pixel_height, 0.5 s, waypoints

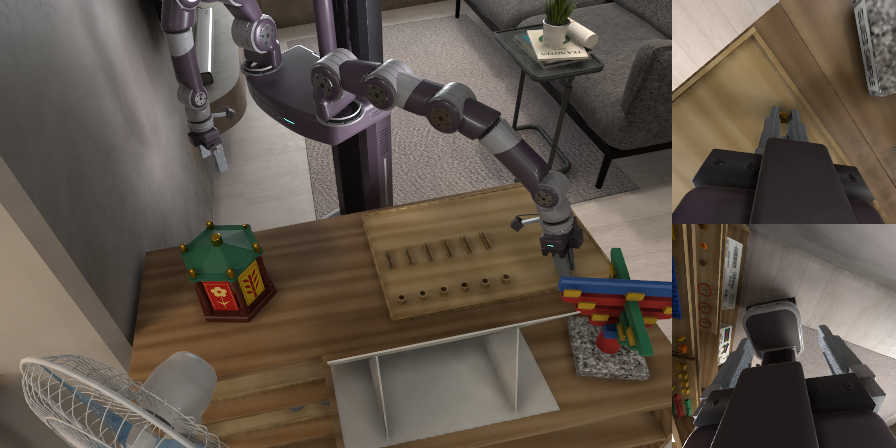R -466 924 1260, 0 100 0, -64 0 77, 94. L 442 970 791, 28 94 -20, -61 1 -79, 15. Base. Camera 996, -7 70 71, 100 10 0

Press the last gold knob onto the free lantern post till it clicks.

R213159072500500500500 L565268025500500500485 B500500500
